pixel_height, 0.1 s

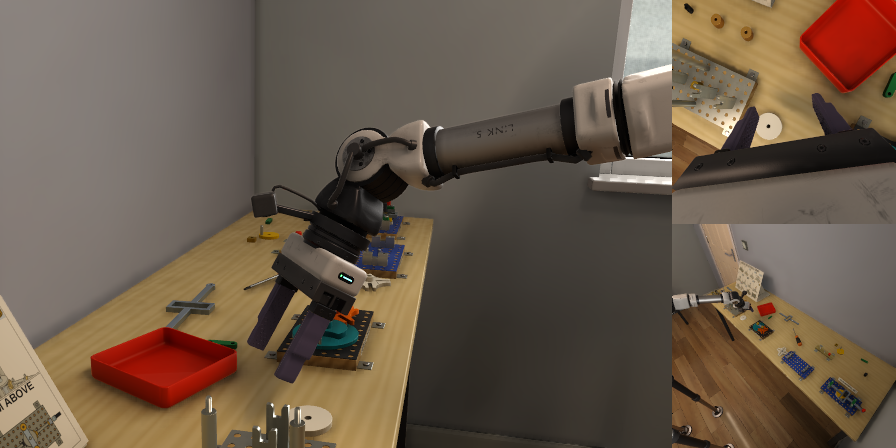R -57 284 613, -45 86 -23, -44 1 90, 75. Base. Camera 350, 1 23 97, 100 -3 0

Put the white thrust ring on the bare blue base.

R288338087500469500500
